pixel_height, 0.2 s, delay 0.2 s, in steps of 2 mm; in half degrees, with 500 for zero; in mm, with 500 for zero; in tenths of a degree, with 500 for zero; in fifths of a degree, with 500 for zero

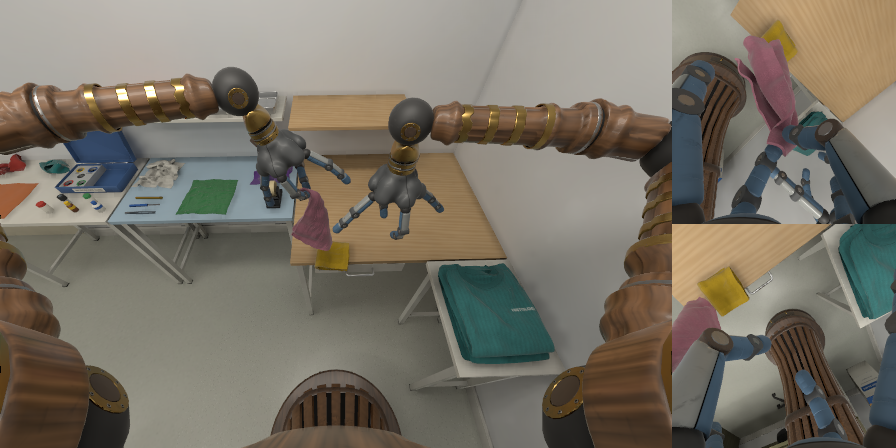R 145 531 415, 2 100 -7, 24 -7 -97, 52, tips 0 -36 179, 145 0 158, 0 36 179, -146 0 158. L -81 479 483, 38 93 1, 0 -1 100, 0, tips 0 11 176, 116 0 177, 0 -9 175, -115 0 177. Base. Head 0 52. Camera 1729, 0 79 61, 100 0 0

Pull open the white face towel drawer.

R388221598500500500501t500500500i500500500m500500500r499500500 L305190624500500500501t500480485i500500500m500530477r500500500 B499500500 E500500
